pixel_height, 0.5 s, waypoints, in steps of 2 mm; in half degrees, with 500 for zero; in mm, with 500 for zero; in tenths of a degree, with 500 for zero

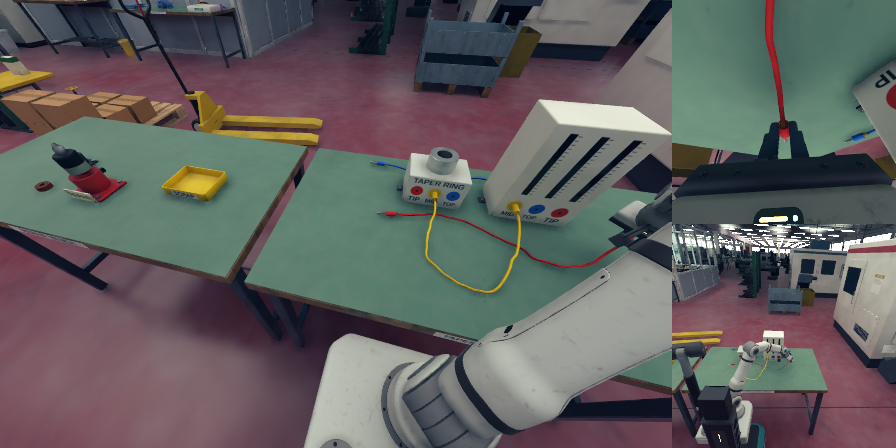R 747 461 342, 49 84 22, -42 1 91, 14. Base. Camera 1308, 0 76 65, 100 0 0

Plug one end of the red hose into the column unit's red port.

R593236424500428501487 B500500500
